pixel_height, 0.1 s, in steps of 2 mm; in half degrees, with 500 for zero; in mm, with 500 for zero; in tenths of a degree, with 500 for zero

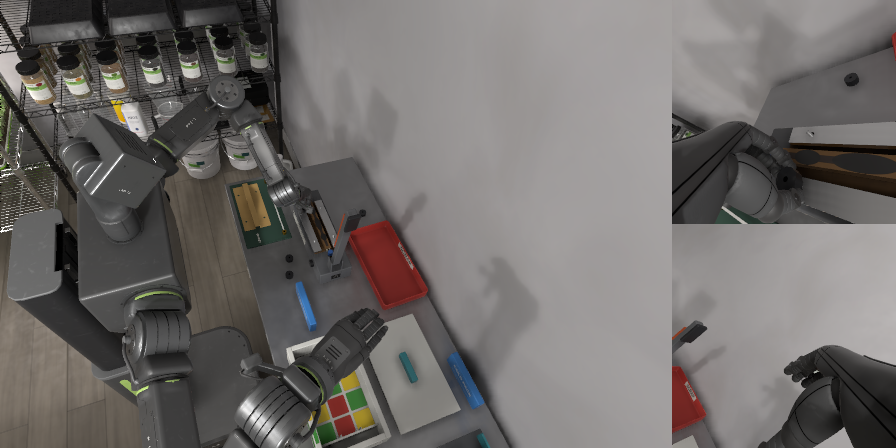R 66 635 244, 33 87 38, 57 -50 65, 81, tips 13 -10 103, 18 89 104, 3 90 105, -11 90 102, -24 88 86. L -35 1037 823, 0 100 0, -40 0 -92, 16, tips 14 -26 104, 20 -55 105, 4 -54 105, -9 -35 47, -18 -35 43. Base. Camera 1978, 5 80 59, 100 -7 0

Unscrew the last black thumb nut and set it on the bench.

R347335664499497500500t500502501i500498501m500498500r500498500l500499501 L302204478500508500485t501480493i498514496m500509496r500500500l500500500 B500500500
